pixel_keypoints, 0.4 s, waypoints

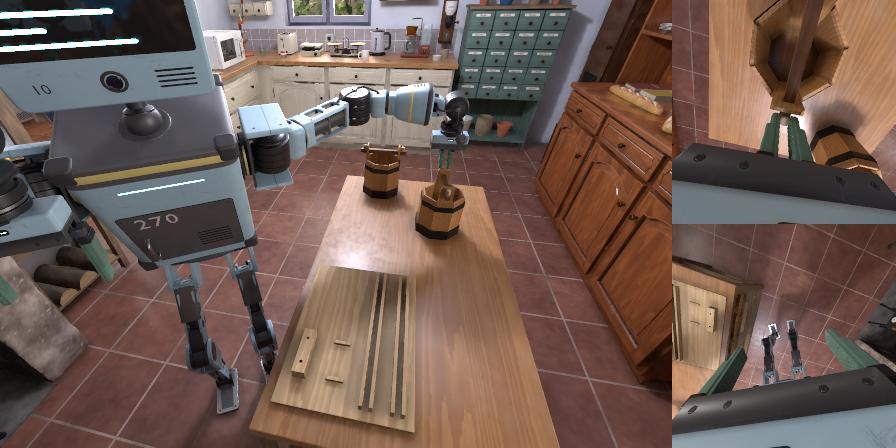R -391 82 442, 2 80 61, -94 22 -26, 110. L 372 -197 1084, 3 79 61, -99 -8 14, 12. Base. Camera 1510, -2 -79 -61

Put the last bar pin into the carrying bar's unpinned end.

R166481500275567500167604500 L613363500598413501614414499 B500500500
